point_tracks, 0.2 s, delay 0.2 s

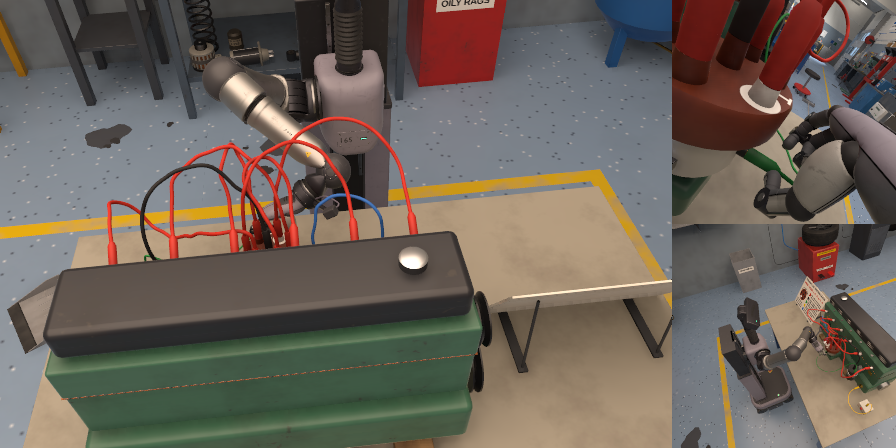R -133 44 1245, -19 89 41, -98 -13 -18, 15, tips 14 20 90, 14 59 92, 5 36 62, -8 34 56. Base. Camera 1102, -4 -69 -72
0: (279.7, 191.2, 1.196)
1: (279.1, 245.4, 1.248)
2: (262.1, 243.2, 1.242)
3: (0.014, 0.020, 0.090)
4: (0.014, 0.059, 0.092)
5: (0.005, 0.036, 0.062)
6: (-0.008, 0.034, 0.056)
base: (0.000, 0.000, 0.000)

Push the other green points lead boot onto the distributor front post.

0: (287.6, 154.7, 1.206)
1: (291.2, 209.9, 1.259)
2: (274.4, 210.1, 1.248)
